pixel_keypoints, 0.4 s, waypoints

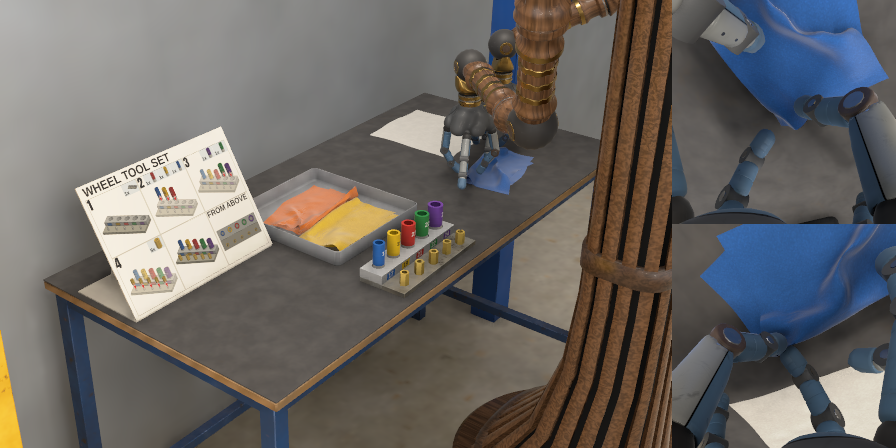R 450 -231 2821, 0 88 47, -94 -15 30, 0, tips 0 -9 175, 115 0 177, 0 8 173, -116 0 177. L 353 -151 2666, 5 88 46, 97 7 -24, 36, tips 0 28 179, 145 0 159, 0 -28 179, -146 0 158. Base. Camera 1166, 0 -88 -47

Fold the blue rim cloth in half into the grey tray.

R661316500662377500653375500t500516489i500500500m500478484r500500500 L631355503643419502619417503t500500500i502500498m500500500r500500500 B500500500
